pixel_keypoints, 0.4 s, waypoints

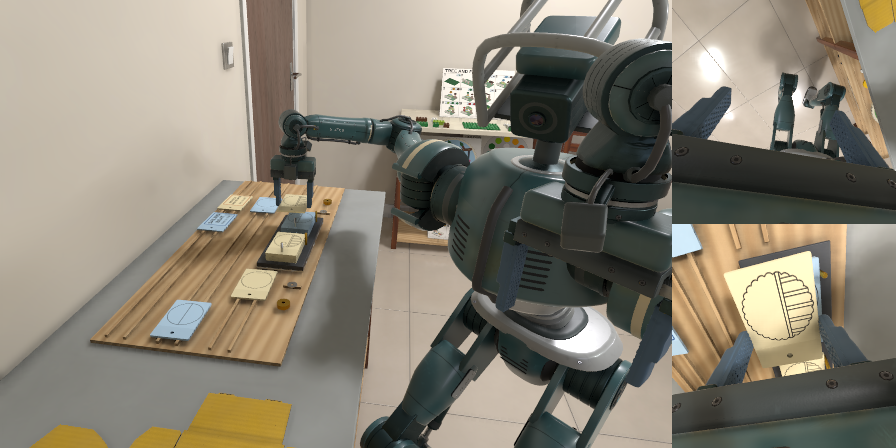R -112 -59 1177, -3 90 43, 99 7 -9, 73. L 206 94 395, -2 90 43, -61 -36 71, 110. Base. Camera 560, 2 -90 -43

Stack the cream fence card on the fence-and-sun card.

R450422416434490419467492419 L766473500 B500500500
